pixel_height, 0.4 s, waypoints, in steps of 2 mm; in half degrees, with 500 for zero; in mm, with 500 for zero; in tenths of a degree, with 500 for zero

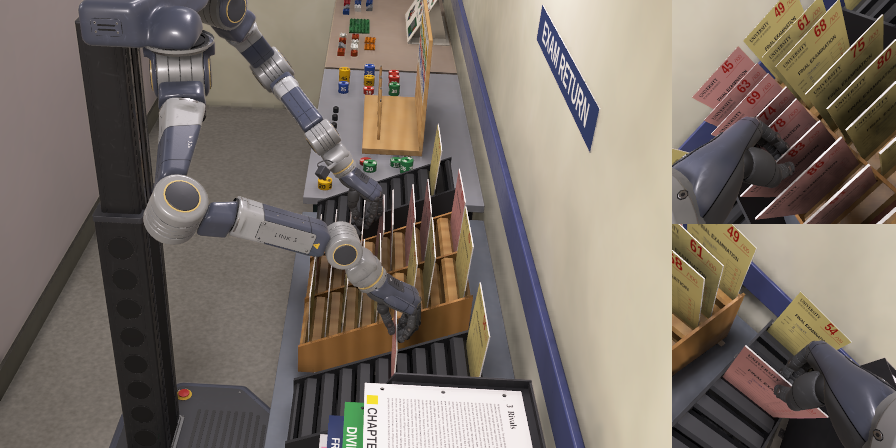R 146 1010 1242, 0 100 0, 100 0 8, 0, tips 15 39 124, 21 53 126, 4 52 124, -12 49 121, -28 49 109. L 98 1065 1719, 0 100 0, -97 0 25, 2, tips 15 -38 125, 21 -56 126, 4 -53 124, -13 -50 122, -27 -52 109. Base. Camera 2014, 2 53 85, 100 -3 0

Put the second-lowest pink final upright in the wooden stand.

R403299537500503500500t501511496i499492497m500499500r499499500l500500500 L363214485499500500512t500505500i500493500m500492501r500489500l500489500 B500500500
